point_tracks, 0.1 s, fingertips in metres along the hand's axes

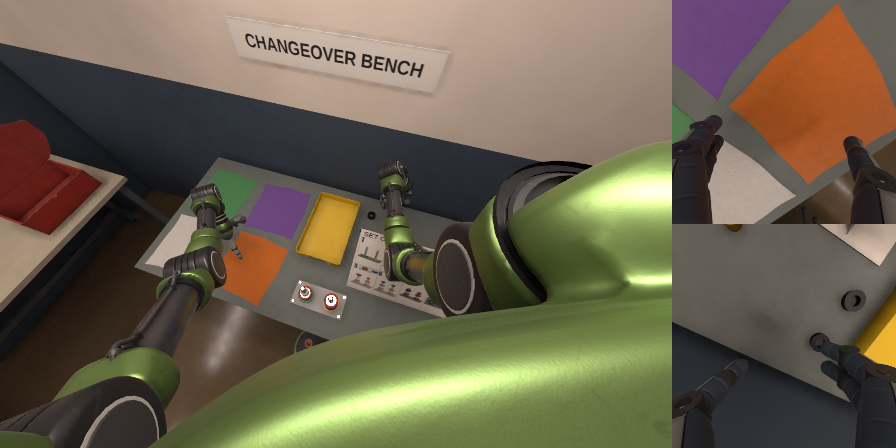R 260 -96 1005, -1 48 88, -97 22 -13, 79, tips 0 -48 146, 12 47 146, -12 48 147. L -416 67 934, 0 47 88, 37 82 -43, 126, tips 0 75 145, 12 -74 147, -12 -74 147. Base. Head -22 62. Camera 981, 0 -47 -88
0: (400.1, 185.0, 0.899)
1: (403.2, 199.4, 1.011)
2: (382.7, 204.0, 0.998)
3 thumb: (0.000, -0.048, 0.146)
4 index: (0.012, 0.047, 0.146)
5 middle: (-0.012, 0.048, 0.147)
10: (222.5, 226.0, 0.828)
11: (238.5, 254.5, 0.903)
12: (232.2, 224.7, 0.966)
13 thumb: (0.000, 0.075, 0.145)
14 index: (0.012, -0.074, 0.147)
15 middle: (-0.012, -0.074, 0.147)
base: (0.000, 0.000, 0.000)
head: (-0.383, 1.083)

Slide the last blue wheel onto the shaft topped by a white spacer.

0: (414.4, 188.0, 0.910)
1: (416.3, 202.4, 1.021)
2: (395.6, 206.1, 1.010)
10: (222.5, 225.9, 0.828)
11: (238.5, 254.5, 0.902)
12: (232.2, 224.7, 0.966)
